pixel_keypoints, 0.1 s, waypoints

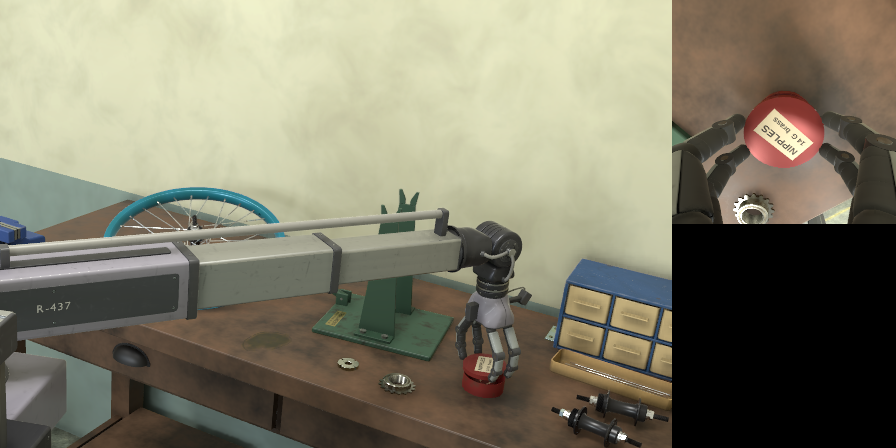R 287 265 1690, -2 93 37, 47 33 -81, 76, tips 18 -46 147, 18 46 147, -18 45 146, -18 -45 147. Camera 831, 10 -94 -33

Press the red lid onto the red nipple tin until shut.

R652620500633688499662720502t500501500i500498500m500496500r500503500
